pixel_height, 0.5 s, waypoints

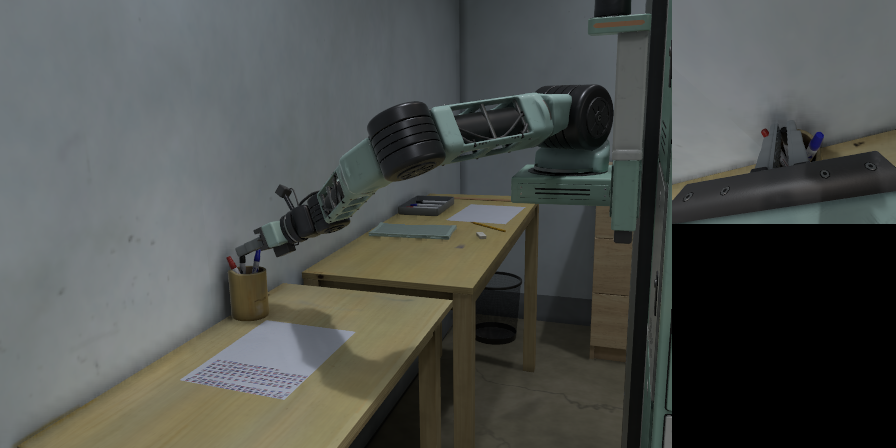R -217 350 1340, -85 41 33, 41 13 90, 10. Camera 498, -1 22 98, 100 5 0

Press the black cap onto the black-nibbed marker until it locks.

R245256132498499496490
